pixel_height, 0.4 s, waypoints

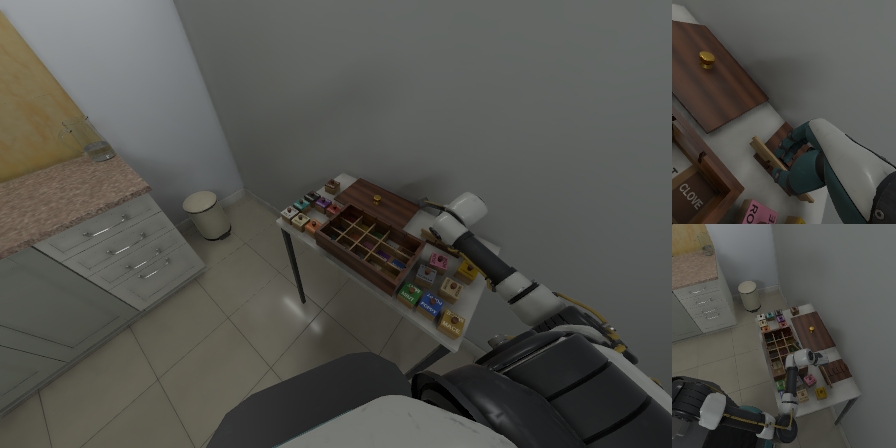R 357 588 510, 1 100 0, 40 0 92, 13, tips 15 32 124, 24 60 125, 6 61 125, -10 40 66, -21 39 60. Base. Camera 699, 0 74 68, 100 0 0

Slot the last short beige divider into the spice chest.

R448235075500529501501t500500500i500500500m500500500r500500500l500500499 B500500500
